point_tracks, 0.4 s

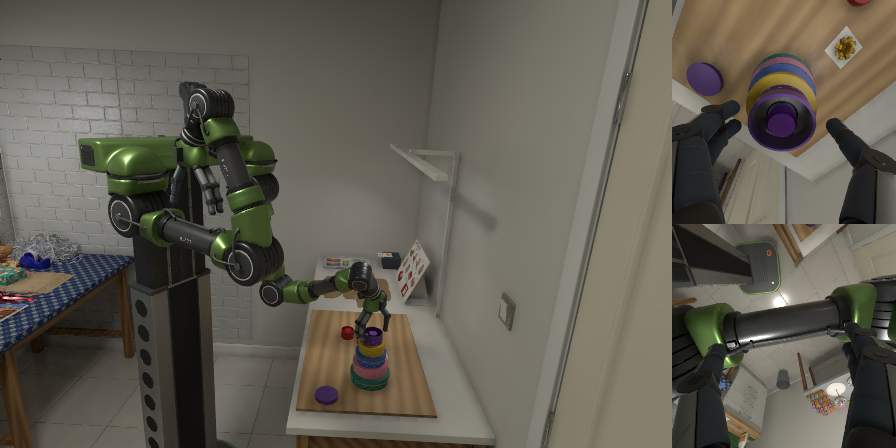R -339 -51 960, -5 96 27, 85 18 -49, 126, tips 0 -75 146, 12 74 147, -12 74 147. L 131 381 1419, -3 97 25, 83 -12 55, 95, tips 0 57 146, 12 -56 147, -12 -56 147. Base. Camera 1742, 4 -96 -27
0: (190.5, 150.9, 0.927)
1: (173.0, 197.2, 0.996)
2: (214.6, 206.6, 0.924)
3: (0.000, -0.075, 0.146)
4: (0.012, 0.074, 0.147)
5: (-0.012, 0.074, 0.147)
10: (374.2, 299.7, 1.389)
11: (384.6, 326.7, 1.451)
12: (359.3, 335.3, 1.388)
13: (0.000, 0.057, 0.146)
14: (0.012, -0.056, 0.147)
15: (-0.012, -0.056, 0.147)
base: (0.000, 0.000, 0.000)

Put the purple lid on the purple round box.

0: (190.6, 150.9, 0.927)
1: (173.1, 197.2, 0.996)
2: (214.7, 206.6, 0.924)
10: (364.3, 290.2, 1.348)
11: (375.5, 318.4, 1.410)
12: (348.8, 326.9, 1.347)
13: (0.000, 0.057, 0.145)
15: (-0.012, -0.057, 0.147)
